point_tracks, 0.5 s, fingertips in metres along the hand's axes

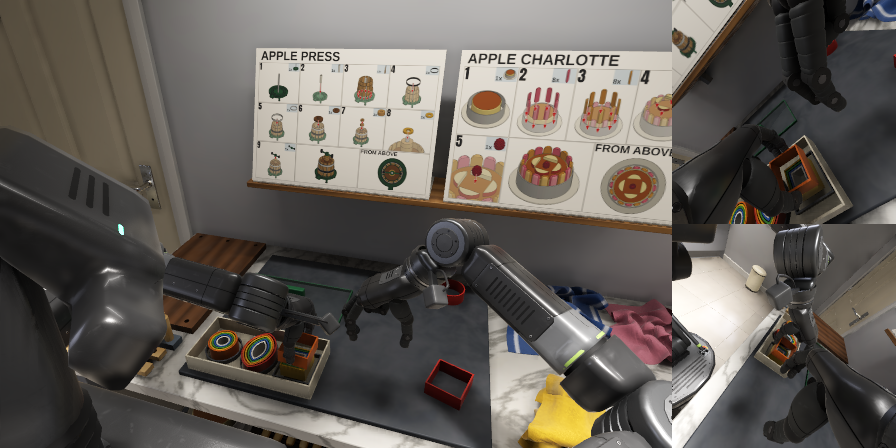R 73 191 687, 2 88 48, -95 -13 27, 71, tips 15 4 124, 24 89 125, 7 90 125, -10 41 66, -21 39 59. L -72 225 762, -4 84 54, -30 51 -81, 54, tips 15 -12 125, 24 -81 125, 6 -81 125, -10 -43 56, -22 -42 51. Base. Camera 1505, -2 -88 -48
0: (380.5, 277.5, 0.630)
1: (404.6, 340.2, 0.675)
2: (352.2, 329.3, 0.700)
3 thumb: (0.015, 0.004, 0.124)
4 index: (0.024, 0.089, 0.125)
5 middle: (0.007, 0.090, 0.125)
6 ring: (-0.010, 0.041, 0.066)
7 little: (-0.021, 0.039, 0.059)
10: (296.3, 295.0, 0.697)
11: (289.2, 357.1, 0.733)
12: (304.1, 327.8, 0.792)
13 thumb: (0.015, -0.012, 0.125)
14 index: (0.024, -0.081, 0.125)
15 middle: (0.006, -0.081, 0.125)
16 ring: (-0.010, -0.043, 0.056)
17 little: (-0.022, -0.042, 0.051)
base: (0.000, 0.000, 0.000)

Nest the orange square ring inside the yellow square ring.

0: (380.7, 277.6, 0.630)
1: (404.8, 340.3, 0.675)
2: (352.4, 329.4, 0.699)
6 ring: (-0.010, 0.041, 0.065)
7 little: (-0.022, 0.039, 0.058)
10: (296.1, 295.6, 0.702)
11: (290.4, 354.5, 0.742)
12: (302.7, 331.4, 0.790)
13 thumb: (0.017, -0.030, 0.122)
14 index: (0.023, -0.071, 0.125)
15 middle: (0.006, -0.072, 0.124)
16 ring: (-0.011, -0.043, 0.055)
17 little: (-0.021, -0.041, 0.052)
